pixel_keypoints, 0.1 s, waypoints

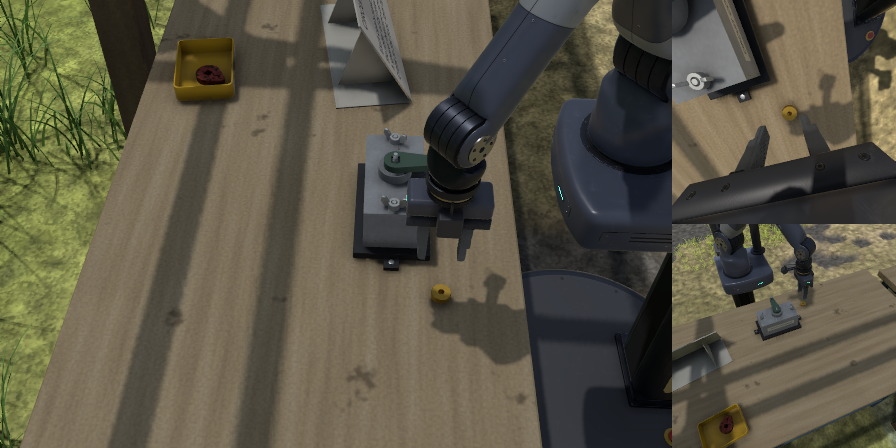R 149 37 1115, 0 66 75, 100 5 -5, 44. Base. Camera 958, -1 -66 -75

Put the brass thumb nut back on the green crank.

R614497526583580521627577526 B500500500
